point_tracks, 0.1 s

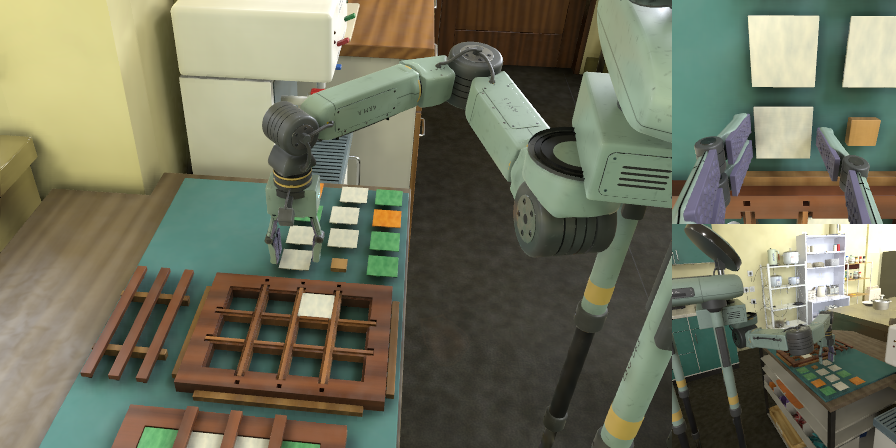R -71 47 1194, 0 80 60, 99 7 -9, 60. Base. Camera 1557, 0 -80 -60
0: (292.6, 193.8, 1.122)
1: (273.0, 247.8, 1.198)
2: (317.2, 251.1, 1.190)
base: (0.000, 0.000, 0.000)

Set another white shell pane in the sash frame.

0: (292.6, 196.4, 1.125)
1: (273.1, 250.0, 1.201)
2: (317.2, 253.4, 1.194)
